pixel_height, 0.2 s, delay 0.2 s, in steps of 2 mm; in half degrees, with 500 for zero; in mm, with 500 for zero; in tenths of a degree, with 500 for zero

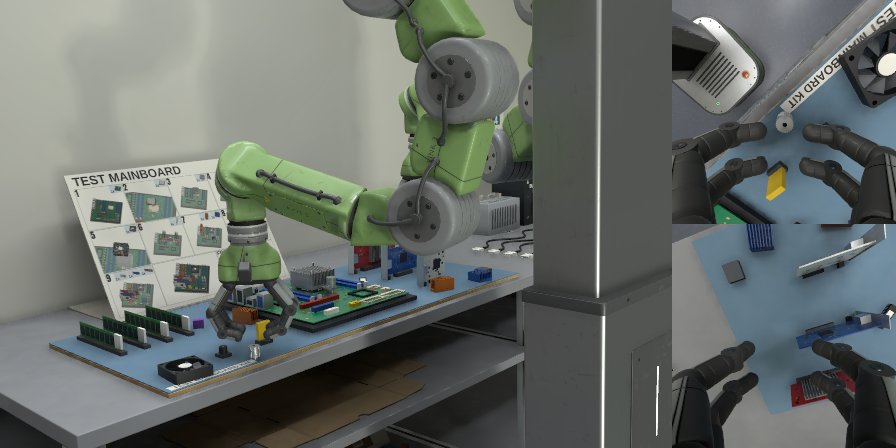R 177 278 1698, 0 100 0, -87 0 -48, 56, tips 19 -36 146, 18 36 147, -18 36 147, -18 -36 147. L -140 363 1170, 0 100 1, -100 0 0, 30, tips 18 23 130, 18 -23 130, -18 -23 131, -18 23 130. Base. Camera 1258, -1 16 99, 100 4 0

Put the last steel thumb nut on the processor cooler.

R423218490500500500501t500500500i500500500m500500500r500500500 L254340446500500500499t500500500i500500500m500500500r500500500 B500500500
